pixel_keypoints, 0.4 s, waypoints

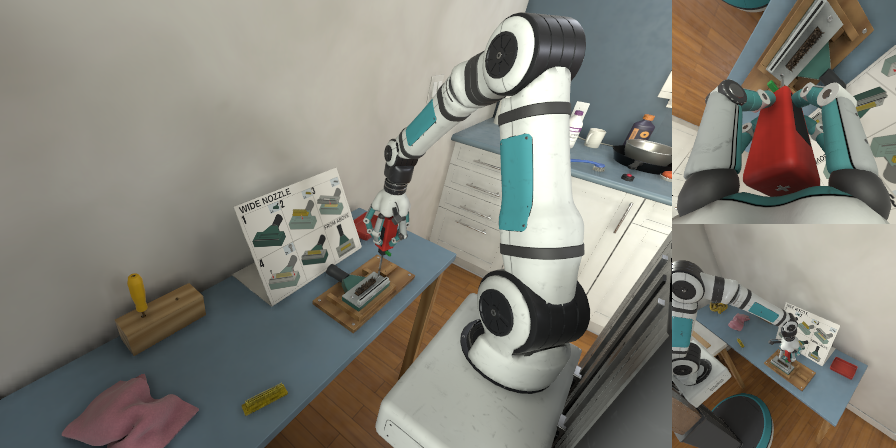R 139 37 1011, -10 84 53, -57 -48 66, 40, tips 0 -30 144, 26 -9 144, 15 22 144, -16 22 144, -25 -9 144. Base. Camera 753, 8 -84 -53

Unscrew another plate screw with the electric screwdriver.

R555466502553527507543515497t500523487i470509481m495475488r507480490l525503486 B500500500
